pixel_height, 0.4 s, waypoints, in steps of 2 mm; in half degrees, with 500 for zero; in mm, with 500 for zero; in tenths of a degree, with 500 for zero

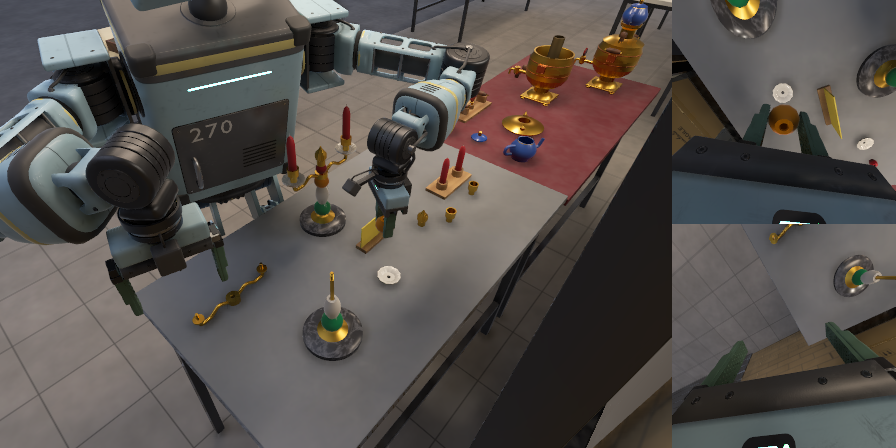R -221 467 373, -1 100 0, 87 1 50, 110. L 103 613 661, 0 100 1, -24 0 97, 39. Base. Camera 1565, 0 68 73, 100 0 0

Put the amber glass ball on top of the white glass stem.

R180287549500500500500 L342255498499500500490 B500500500
